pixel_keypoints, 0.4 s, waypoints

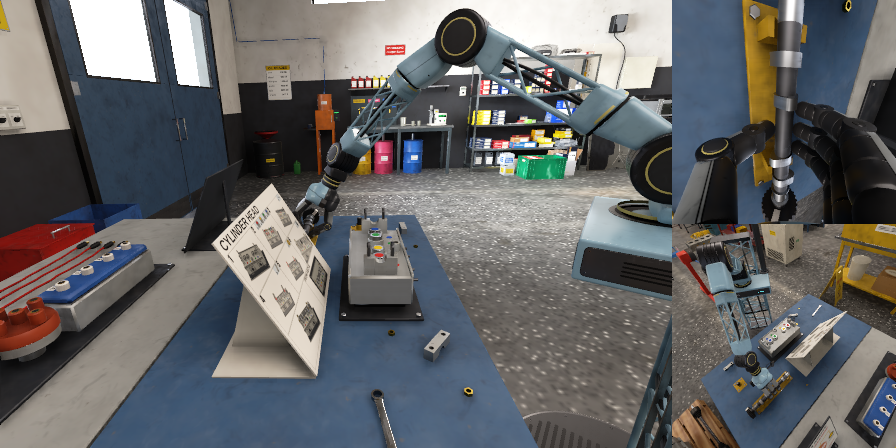R -103 18 1199, -45 83 32, -89 -44 -11, 23, tips 0 -24 175, 30 23 177, 0 22 178, -30 22 178. Base. Camera 465, -3 -94 -33

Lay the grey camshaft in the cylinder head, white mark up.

R485462500477511500462501499t500492500i500506500m500507500r500507500
